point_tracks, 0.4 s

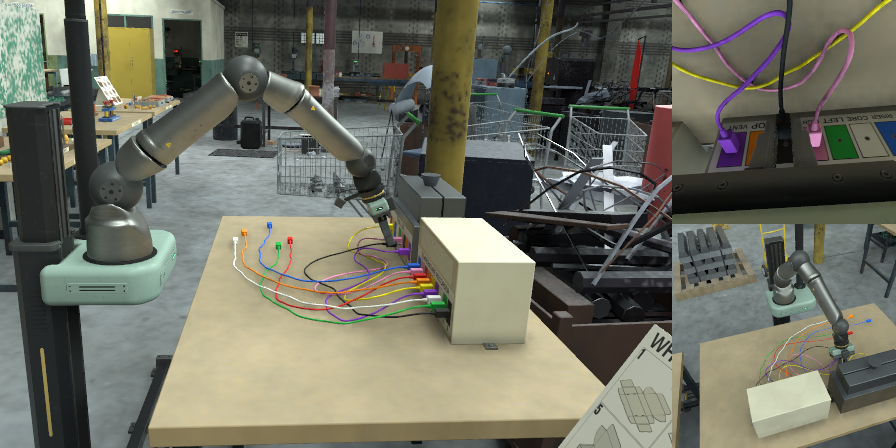R 141 42 1610, 35 89 28, -9 -27 96, 14. Base. Camera 533, 3 -96 -27
0: (373.2, 197.7, 1.576)
1: (389.6, 240.6, 1.594)
2: (387.4, 236.9, 1.626)
base: (0.000, 0.000, 0.000)

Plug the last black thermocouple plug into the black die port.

0: (378.9, 197.6, 1.577)
1: (394.8, 239.7, 1.602)
2: (393.4, 237.5, 1.621)
